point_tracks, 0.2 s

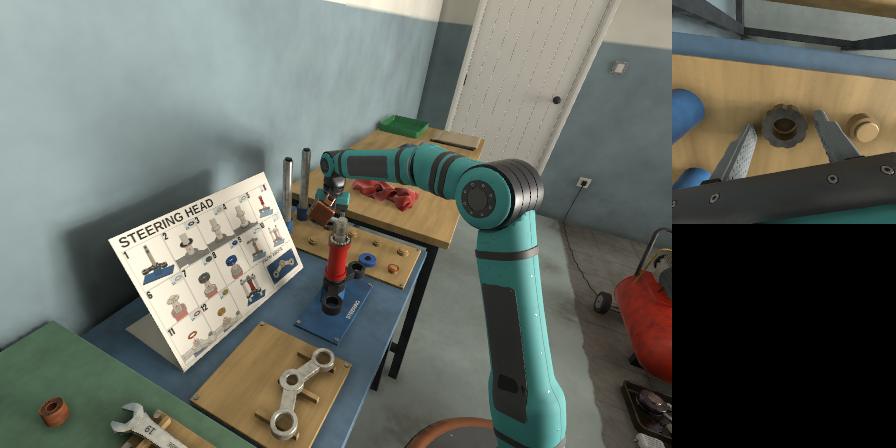R -23 -1 1188, -11 84 53, 99 15 -4, 66. Camera 642, 11 -85 -52
0: (332.0, 192.1, 1.125)
1: (316.4, 221.0, 1.189)
2: (340.7, 224.5, 1.186)

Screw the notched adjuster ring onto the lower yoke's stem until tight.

0: (332.1, 192.2, 1.125)
1: (322.1, 221.9, 1.189)
2: (335.1, 223.8, 1.187)
